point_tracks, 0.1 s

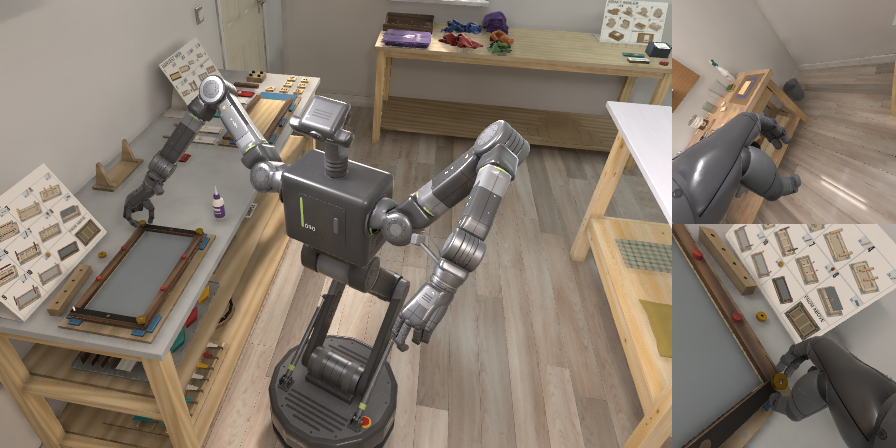R -667 -9 1717, -2 79 61, -96 16 -24, 31, tips 15 23 124, 24 70 125, 7 70 125, -10 40 65, -21 39 57. L 164 240 1071, -1 79 62, 75 -40 52, 46, tips 15 -16 124, 24 -77 125, 6 -77 125, -10 -40 66, -22 -39 60. Base. Camera 1119, 1 -79 -62
0: (133.5, 191.5, 1.643)
1: (149.3, 219.1, 1.723)
2: (133.7, 221.5, 1.711)
3: (0.015, 0.023, 0.124)
4: (0.024, 0.070, 0.125)
5: (0.007, 0.070, 0.125)
6: (-0.010, 0.040, 0.065)
7: (-0.021, 0.039, 0.057)
10: (417.6, 295.8, 0.997)
11: (421.2, 326.8, 1.088)
12: (400.6, 342.6, 1.054)
13: (0.015, -0.016, 0.124)
14: (0.024, -0.077, 0.125)
15: (0.006, -0.077, 0.125)
16: (-0.010, -0.040, 0.066)
17: (-0.022, -0.039, 0.060)
base: (0.000, 0.000, 0.000)

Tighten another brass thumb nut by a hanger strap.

0: (133.4, 191.0, 1.643)
1: (149.0, 218.2, 1.725)
2: (133.3, 221.8, 1.708)
6: (-0.010, 0.040, 0.066)
7: (-0.021, 0.039, 0.059)
10: (417.7, 295.8, 0.997)
11: (421.3, 326.7, 1.088)
12: (400.6, 342.6, 1.054)
14: (0.024, -0.076, 0.125)
17: (-0.021, -0.039, 0.059)
